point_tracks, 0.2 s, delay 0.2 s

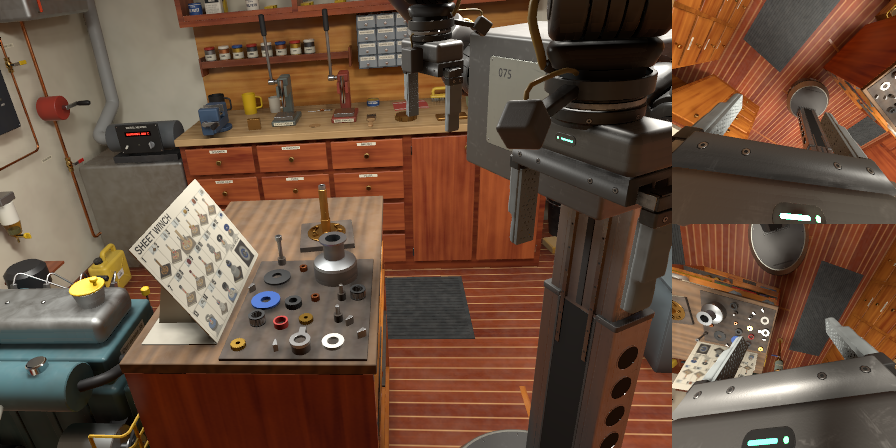R 159 -181 846, 9 89 44, 39 38 -84, 110. L 197 28 420, 9 89 44, -39 -38 84, 110. Base. Camera 771, -9 -89 -44
0: (429.9, 39.0, 0.793)
1: (410.2, 107.3, 0.901)
2: (452.8, 123.0, 0.792)
10: (592.6, 113.9, 0.366)
11: (517.9, 226.6, 0.474)
12: (642.6, 296.3, 0.365)
base: (0.000, 0.000, 0.000)

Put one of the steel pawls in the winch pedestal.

0: (425.4, 36.3, 0.797)
1: (409.4, 104.0, 0.907)
2: (444.6, 120.5, 0.794)
10: (592.5, 113.9, 0.366)
11: (517.9, 226.5, 0.474)
12: (642.5, 296.3, 0.365)
